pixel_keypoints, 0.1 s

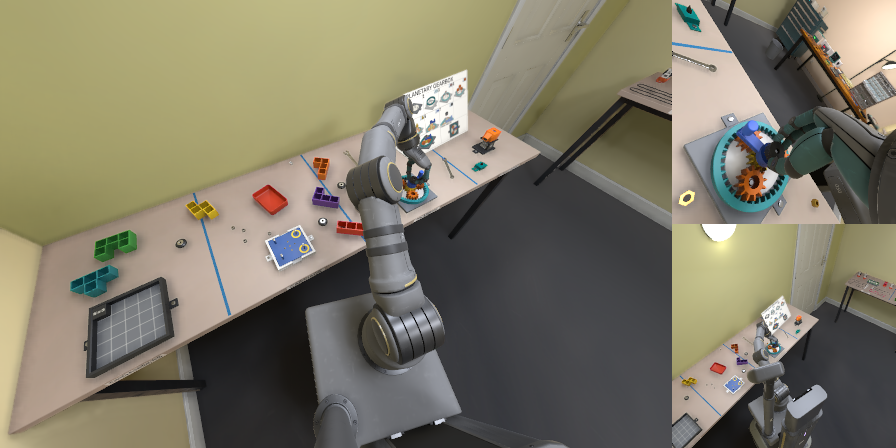R 256 -151 731, 0 55 83, 74 56 -37, 19, tips 10 23 104, 20 54 105, 5 54 105. Base. Camera 586, 0 -57 -82

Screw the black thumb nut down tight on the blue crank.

R588384502574427498579433502t505514496i498493498m500494498 B500500500
